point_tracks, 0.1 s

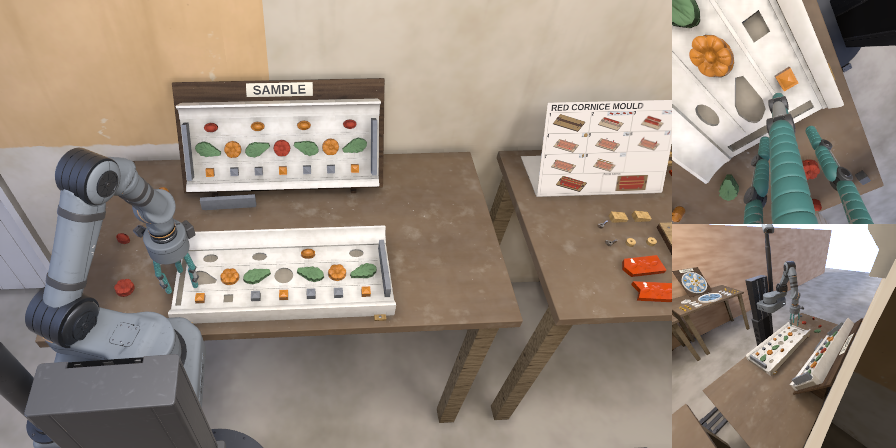R -416 150 1483, -1 64 77, 26 74 -62, 64. Base. Camera 1314, 2 -64 -76
0: (170.1, 252.2, 1.391)
1: (178.6, 266.7, 1.509)
2: (181.3, 292.0, 1.457)
base: (0.000, 0.000, 0.000)

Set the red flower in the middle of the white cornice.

0: (150.7, 250.1, 1.394)
1: (160.6, 264.6, 1.512)
2: (161.9, 290.0, 1.460)
